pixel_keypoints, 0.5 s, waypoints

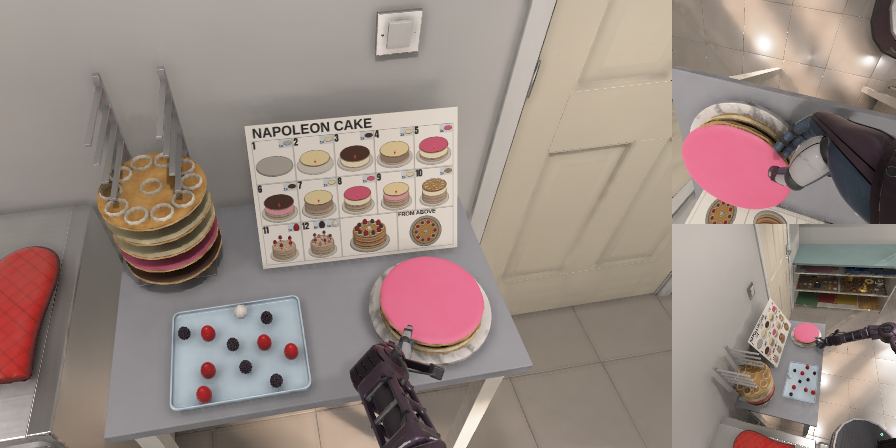R 127 201 951, 36 -53 77, -8 80 59, 19, tips 12 24 104, 20 55 106, 5 55 105, -8 34 55, -18 32 50. Base. Camera 1721, -1 -65 -76

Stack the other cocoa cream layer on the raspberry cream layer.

R546749473569660476566680474t500500500i500501500m500500500r500500500l501500499 B500501500
